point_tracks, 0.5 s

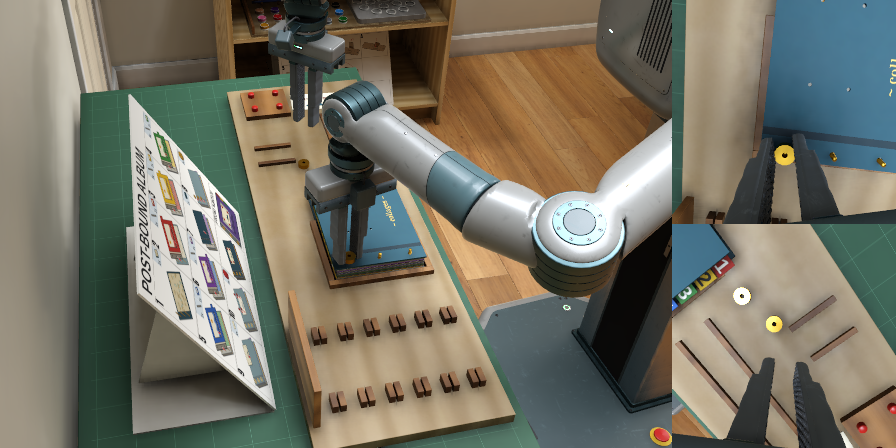R -54 -197 1459, -3 75 66, -85 -36 38, 20. L 18 43 1248, -3 75 66, 88 -30 37, 19. Base. Camera 924, 3 -75 -66
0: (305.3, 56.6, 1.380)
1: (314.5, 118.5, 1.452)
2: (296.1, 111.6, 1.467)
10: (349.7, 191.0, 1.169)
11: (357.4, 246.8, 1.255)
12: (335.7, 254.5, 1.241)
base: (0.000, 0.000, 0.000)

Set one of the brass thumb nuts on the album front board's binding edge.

0: (305.2, 56.7, 1.381)
1: (314.3, 118.5, 1.452)
2: (295.9, 111.7, 1.467)
10: (349.5, 191.9, 1.169)
11: (361.4, 246.1, 1.258)
12: (331.4, 256.9, 1.238)
